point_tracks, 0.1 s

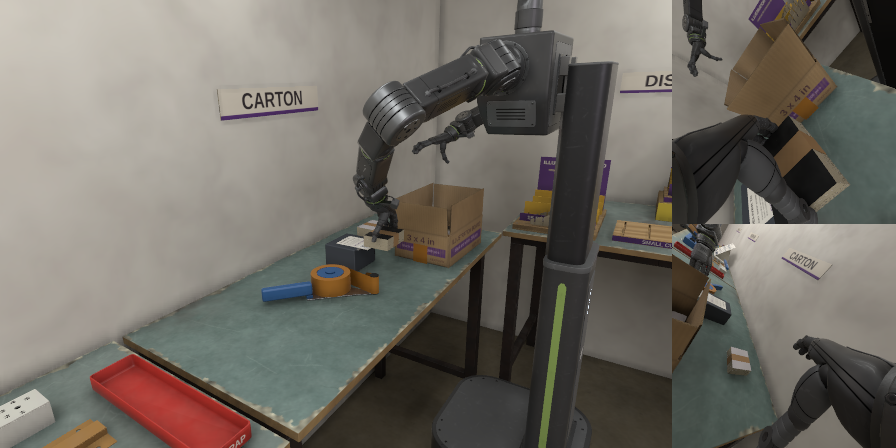R 369 -248 1669, -28 94 21, -93 -22 -30, 81, tips 13 -31 89, 18 110 90, 4 111 91, -11 111 88, -26 105 70. L 137 30 1234, -9 93 35, -58 24 -78, 81, tips 13 16 101, 18 -95 101, 3 -94 102, -11 -93 101, -24 -88 85. Base. Camera 531, -4 -95 -30
0: (440.5, 128.6, 1.644)
1: (441.2, 162.3, 1.684)
2: (418.8, 155.6, 1.654)
3: (0.013, -0.031, 0.089)
4: (0.018, 0.110, 0.090)
5: (0.004, 0.111, 0.091)
6: (-0.011, 0.111, 0.088)
7: (-0.026, 0.105, 0.070)
10: (388.6, 193.7, 1.192)
11: (373.9, 238.3, 1.195)
12: (391.2, 229.2, 1.273)
13: (0.013, 0.016, 0.101)
14: (0.018, -0.095, 0.101)
15: (0.003, -0.094, 0.102)
16: (-0.011, -0.093, 0.101)
17: (-0.024, -0.088, 0.085)
base: (0.000, 0.000, 0.000)

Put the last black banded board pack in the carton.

0: (440.6, 128.6, 1.644)
1: (441.2, 162.3, 1.684)
2: (418.8, 155.6, 1.654)
4: (0.018, 0.110, 0.089)
7: (-0.026, 0.106, 0.070)
10: (388.6, 167.0, 1.170)
11: (373.8, 212.6, 1.173)
12: (391.5, 204.9, 1.252)
13: (0.010, -0.002, 0.105)
14: (0.018, -0.085, 0.104)
15: (0.003, -0.087, 0.103)
16: (-0.011, -0.088, 0.102)
